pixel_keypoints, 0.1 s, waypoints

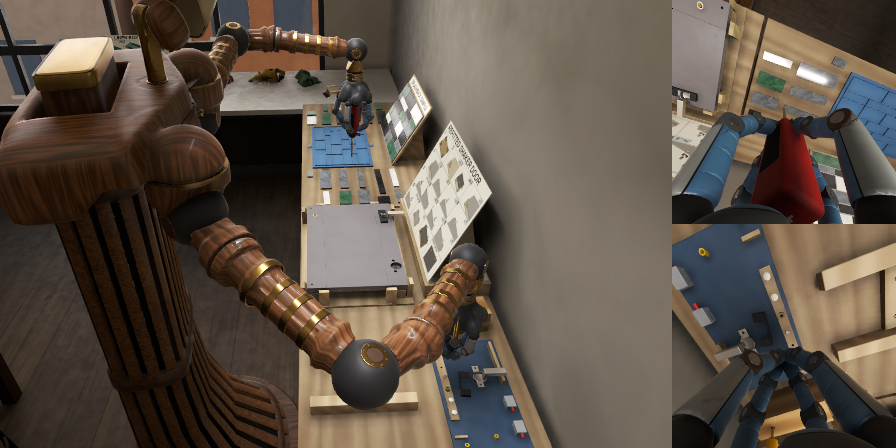R 289 314 1293, 0 82 57, -47 -50 73, 1, tips 0 -10 180, 11 1 181, -1 11 181, -13 0 180. L 64 -366 1957, -1 82 57, -93 -23 31, 35, tips 0 30 176, 27 -2 176, -1 -25 176, -27 1 176. Base. Camera 1097, -1 -82 -57

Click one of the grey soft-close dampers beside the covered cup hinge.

R630661469624716472621711469t500505498i493499497m501493497r505500497 L517308500511352499521354501t499476486i467502479m500530481r533501479 B501499500
